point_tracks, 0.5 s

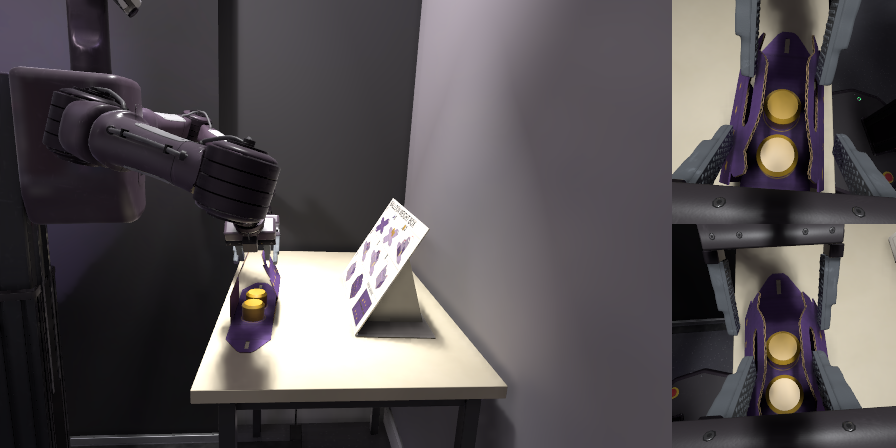R -199 76 1050, -6 61 79, 100 -2 9, 50. L -208 91 1115, 2 89 -45, -99 -3 -10, 89. Base. Camera 471, 5 -97 -22
0: (248.8, 224.3, 0.954)
1: (239.1, 254.4, 1.046)
2: (268.2, 253.6, 1.053)
10: (257.6, 217.0, 1.169)
11: (233.5, 257.5, 1.109)
12: (275.9, 258.4, 1.120)
base: (0.000, 0.000, 0.000)

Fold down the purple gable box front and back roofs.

0: (251.8, 215.7, 0.897)
1: (247.8, 251.6, 0.983)
2: (261.1, 251.8, 0.986)
10: (257.8, 218.0, 1.170)
11: (244.0, 258.6, 1.113)
12: (265.7, 259.1, 1.119)
